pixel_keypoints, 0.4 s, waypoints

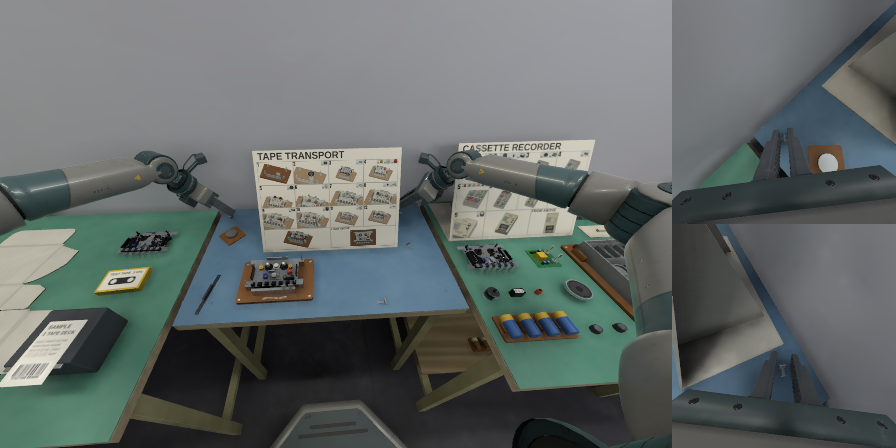R 223 -69 811, -47 35 81, 52 -63 58, 24. L -376 -47 783, 26 36 90, 83 39 -39, 13. Base. Camera 555, 0 -71 -70

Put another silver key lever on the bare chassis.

R585452516558479518561471510 L365454500 B500500500
